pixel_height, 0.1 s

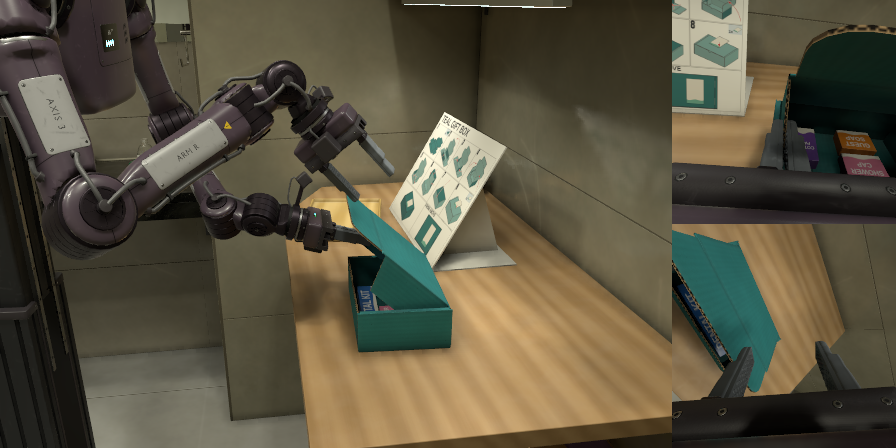R 48 281 969, 65 76 3, 74 -63 -25, 65. L 45 441 1120, 96 28 5, 6 -2 -100, 2. Base. Camera 556, -1 34 94, 100 3 0

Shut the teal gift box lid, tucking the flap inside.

R381174277488486504500 L364239114500500501501 B500500500
